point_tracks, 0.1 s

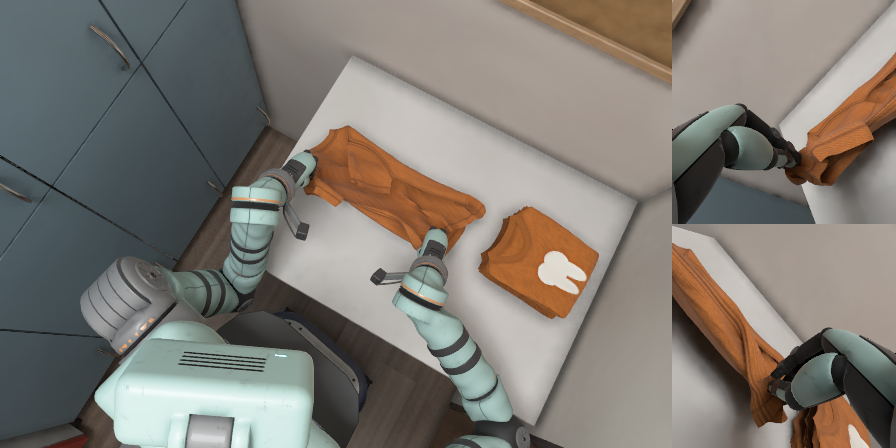R 182 42 1065, 8 8 99, 43 -90 4, 0, tips 14 35 103, 17 47 105, 3 46 104. L -52 -92 1030, 8 8 99, -49 87 -3, 0, tips 11 -39 105, 18 -38 104, 2 -44 106. Base. Camera 1146, 0 -23 -97
0: (434.1, 241.4, 0.946)
1: (426.0, 249.1, 1.065)
2: (430.3, 239.8, 1.066)
3: (0.014, 0.035, 0.103)
4: (0.017, 0.047, 0.105)
5: (0.003, 0.046, 0.104)
10: (297.8, 162.2, 0.911)
11: (304.7, 178.9, 1.030)
12: (309.9, 169.7, 1.031)
13: (0.011, -0.039, 0.105)
14: (0.018, -0.038, 0.104)
15: (0.002, -0.044, 0.106)
base: (0.000, 0.000, 0.000)

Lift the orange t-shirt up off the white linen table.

0: (432.6, 243.9, 0.942)
1: (424.7, 251.1, 1.061)
2: (429.1, 241.8, 1.062)
3: (0.017, 0.061, 0.088)
4: (0.016, 0.027, 0.095)
5: (0.004, 0.037, 0.099)
10: (295.9, 164.9, 0.907)
11: (302.9, 180.7, 1.026)
12: (308.2, 171.5, 1.026)
13: (0.018, -0.073, 0.086)
14: (0.015, -0.019, 0.093)
15: (0.005, -0.029, 0.098)
base: (-0.012, -0.002, 0.011)
